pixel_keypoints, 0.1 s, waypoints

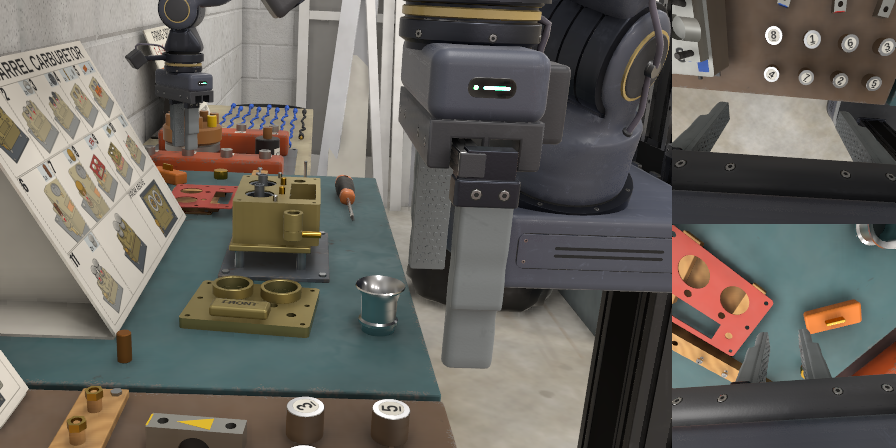R -266 -146 1310, -4 96 29, -70 -24 67, 29. L 55 32 378, -4 95 30, -3 -30 95, 110. Base. Camera 1128, 5 -95 -30

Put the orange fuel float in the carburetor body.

R337279522347382523329376520 L631231499590530499633678499 B500500500
